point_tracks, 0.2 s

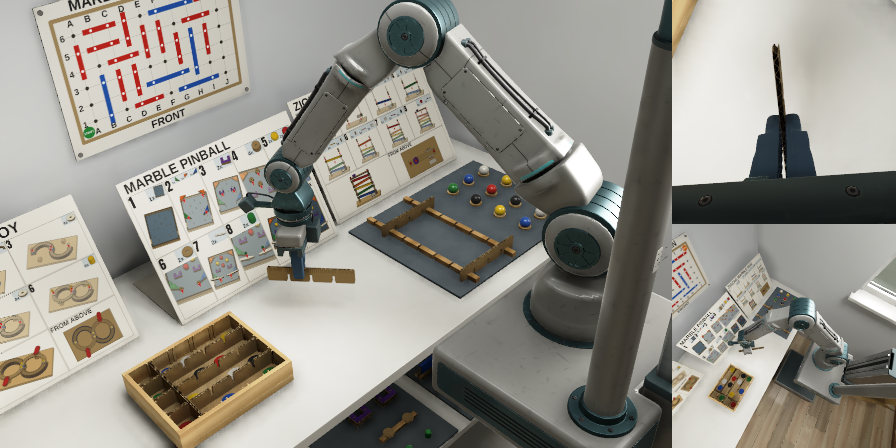R -70 89 1421, 5 83 56, 15 -56 81, 3. Base. Camera 1741, -6 -82 -57
0: (292.9, 217.1, 1.353)
1: (297.2, 273.2, 1.411)
2: (299.5, 265.8, 1.430)
base: (0.000, 0.000, 0.000)

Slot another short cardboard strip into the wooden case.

0: (270.1, 230.3, 1.323)
1: (274.9, 286.4, 1.382)
2: (278.6, 279.8, 1.398)
